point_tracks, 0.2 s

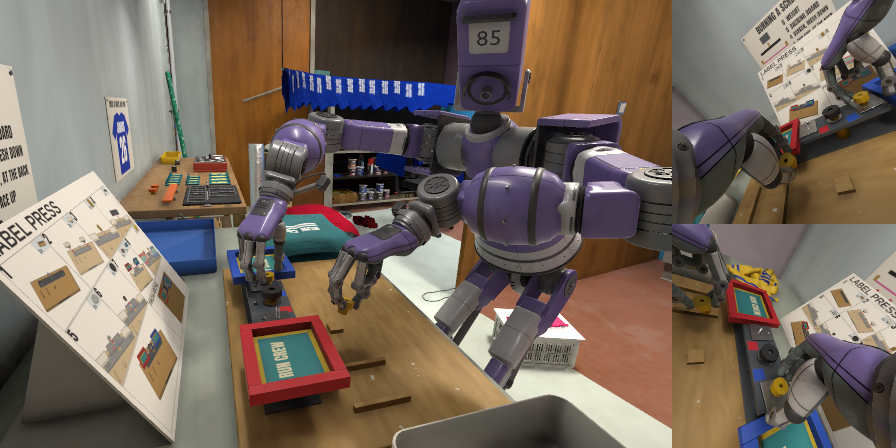R -129 90 708, -3 96 29, -40 25 -88, 48, tips 15 6 124, 23 69 125, 6 68 125, -10 40 66. L 19 119 602, -33 94 11, 77 21 60, 17, tips 15 -30 124, 23 -63 125, 6 -62 125, -10 -43 56. Base. Camera 390, 3 -96 -29
0: (263.6, 209.0, 0.674)
1: (274.9, 265.5, 0.738)
2: (254.4, 278.8, 0.678)
3: (0.015, 0.006, 0.124)
4: (0.023, 0.069, 0.125)
5: (0.006, 0.068, 0.125)
6: (-0.010, 0.040, 0.066)
10: (373.3, 227.0, 0.589)
11: (355.7, 299.5, 0.613)
12: (337.8, 297.4, 0.591)
13: (0.015, -0.030, 0.124)
14: (0.023, -0.063, 0.125)
15: (0.006, -0.062, 0.125)
16: (-0.010, -0.043, 0.056)
base: (0.000, 0.000, 0.000)

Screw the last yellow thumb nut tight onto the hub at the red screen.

0: (263.7, 209.8, 0.675)
1: (274.4, 266.4, 0.738)
2: (255.5, 279.2, 0.681)
4: (0.023, 0.065, 0.125)
5: (0.006, 0.064, 0.125)
10: (373.3, 226.9, 0.589)
11: (352.3, 299.0, 0.608)
12: (341.4, 297.7, 0.595)
13: (0.015, -0.044, 0.120)
14: (0.022, -0.057, 0.123)
15: (0.005, -0.055, 0.122)
16: (-0.010, -0.042, 0.056)
